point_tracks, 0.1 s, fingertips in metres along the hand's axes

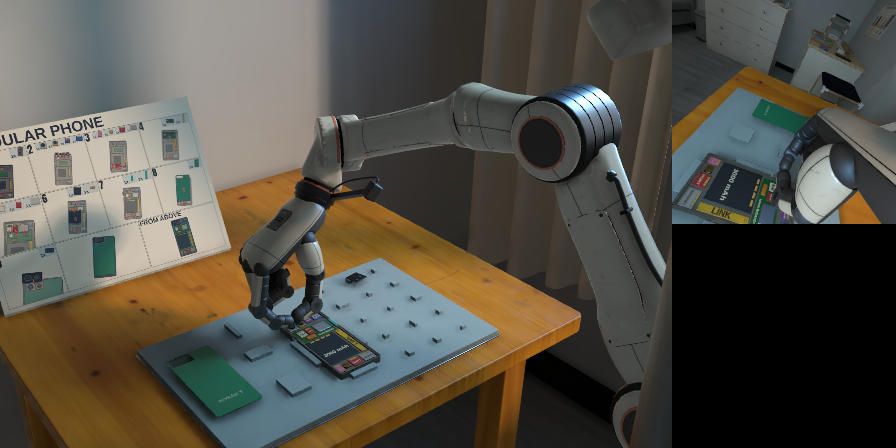R -68 157 1283, 13 95 29, -86 25 -45, 0, tips 24 56 155, 27 76 157, 9 64 89, -15 60 80, -31 59 72. Camera 1511, 0 -89 -45
0: (279.6, 251.6, 1.248)
1: (296.6, 322.5, 1.288)
2: (285.2, 326.4, 1.279)
3 thumb: (0.024, 0.056, 0.155)
4 index: (0.027, 0.076, 0.157)
5 middle: (0.009, 0.064, 0.089)
6 ring: (-0.015, 0.060, 0.080)
7 little: (-0.031, 0.059, 0.072)

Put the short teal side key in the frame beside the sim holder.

0: (280.6, 260.4, 1.250)
1: (298.1, 331.1, 1.288)
2: (286.8, 335.2, 1.279)
3 thumb: (0.025, 0.061, 0.153)
4 index: (0.027, 0.071, 0.155)
5 middle: (0.009, 0.064, 0.090)
7 little: (-0.031, 0.059, 0.073)
